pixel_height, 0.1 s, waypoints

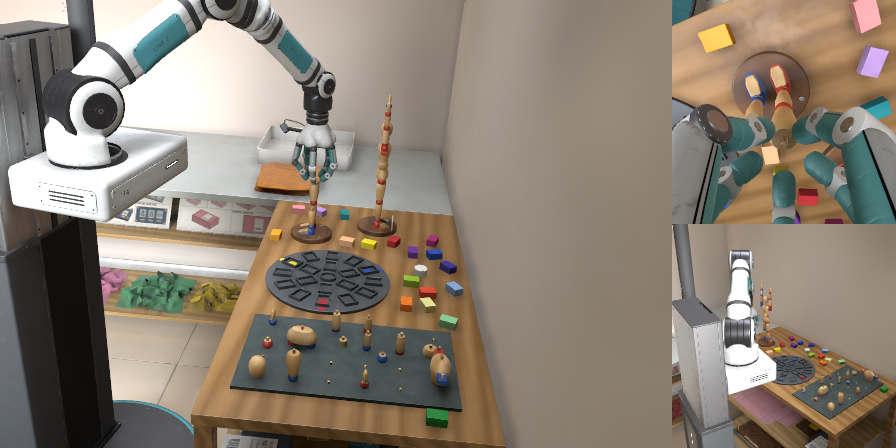R -18 617 1666, 1 100 1, 98 -1 20, 32, tips 0 -24 146, 22 -7 146, 14 20 146, -14 20 146, -23 -8 146. Base. Camera 790, 3 41 91, 100 -6 0

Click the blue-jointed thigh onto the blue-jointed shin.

R314173183499500501505t500498500i502500500m502502500r499502500l497500500 B499500500
